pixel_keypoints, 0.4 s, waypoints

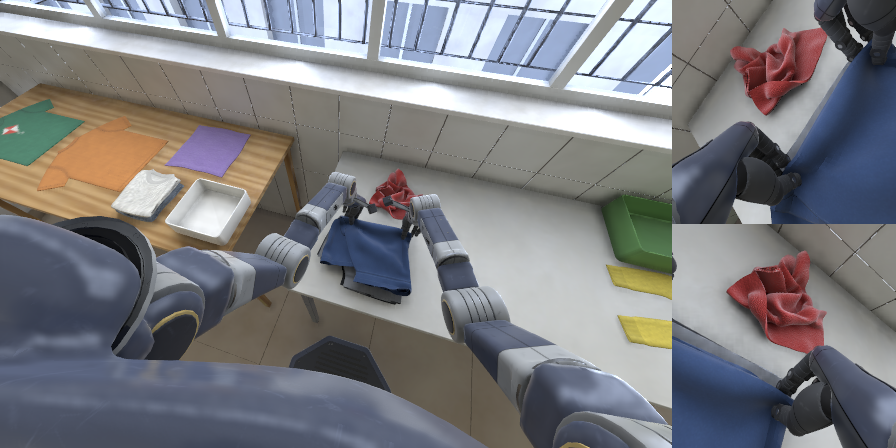R 244 32 891, -12 72 68, 38 -60 70, 5, tips 12 31 125, 22 50 126, 7 52 127, -14 50 122, -27 49 109. L 60 -17 920, -18 68 71, -60 50 -63, 1, tips 22 -36 125, 21 -55 127, 2 -49 126, -13 -47 121, -27 -49 109. Base. Head 17 59. Camera 1619, 0 -51 -86

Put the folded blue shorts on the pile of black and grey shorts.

R578475501564522481568503520t503479499i499533499m497530498r500530499l499530500 L523456502509501483520486519t492526499i500473498m503471500r500467501l499471501 B500500500
